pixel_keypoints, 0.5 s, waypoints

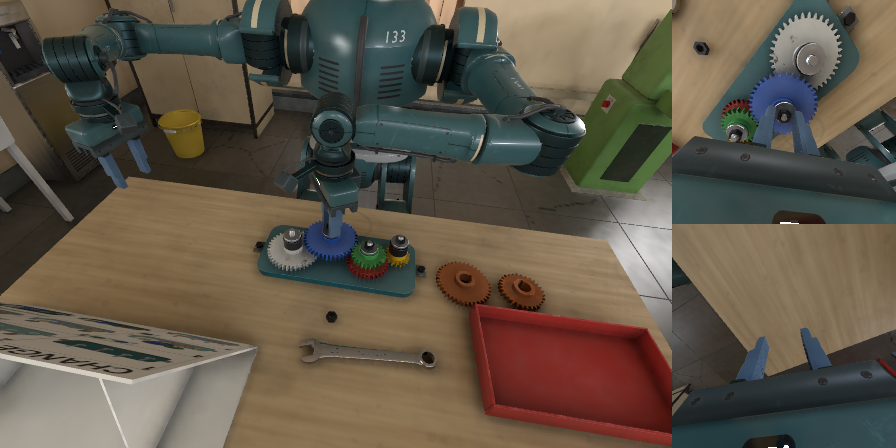R -398 -98 635, -3 71 70, -40 63 -66, 46. L -9 2 608, -3 72 70, -36 -66 66, 24. Base. Camera 502, 3 -72 -69

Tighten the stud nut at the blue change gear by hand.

R268337500 L496421499482498477505501522 B499500500
